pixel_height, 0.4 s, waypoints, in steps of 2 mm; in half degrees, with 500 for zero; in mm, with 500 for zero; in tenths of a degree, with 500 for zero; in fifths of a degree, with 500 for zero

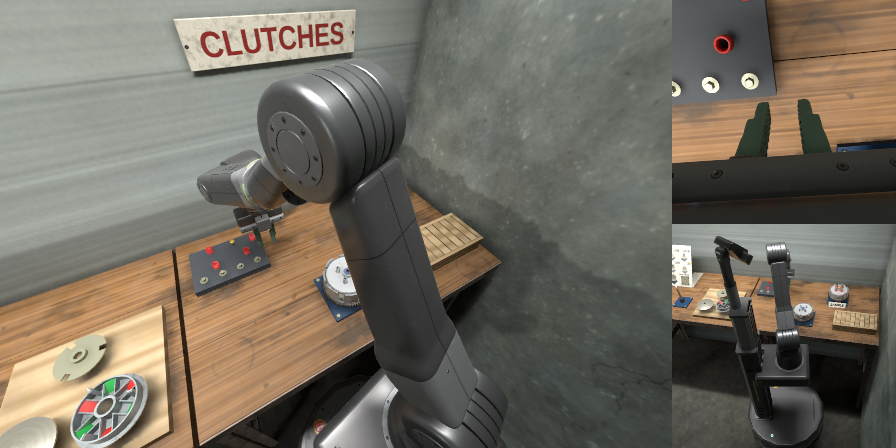R -192 523 462, 0 100 0, 88 -1 48, 25. Base. Head 50 45. Camera 1476, 0 71 71, 100 0 0

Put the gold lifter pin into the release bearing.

R228232459500500501500
